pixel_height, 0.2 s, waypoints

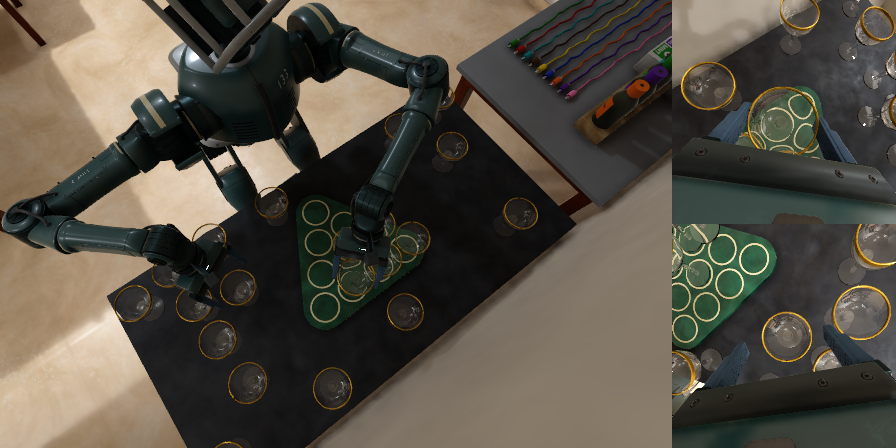R -242 881 165, 39 91 -16, -39 0 -92, 104. L 52 870 173, -13 82 -56, -97 0 23, 87. Base. Camera 1044, 1 94 33, 100 -1 0

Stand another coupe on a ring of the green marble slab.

R230282157 L355277170500500500495 B500500500
